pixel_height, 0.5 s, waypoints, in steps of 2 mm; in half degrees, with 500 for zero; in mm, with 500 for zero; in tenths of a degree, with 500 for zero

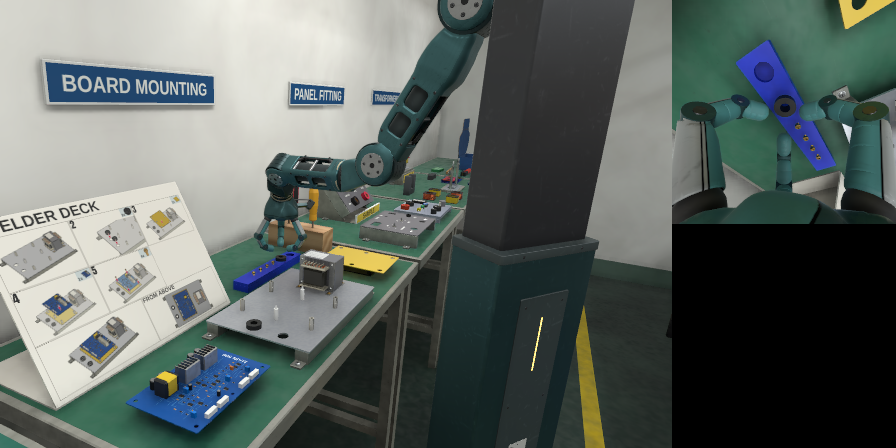R -128 419 1198, 0 100 0, 10 0 -100, 39, tips 0 -28 137, 24 14 136, -24 14 137. Base. Camera 1270, 2 27 96, 100 -6 0

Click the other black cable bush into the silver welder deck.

R280259412500500500501t500499500i500500500m500500500
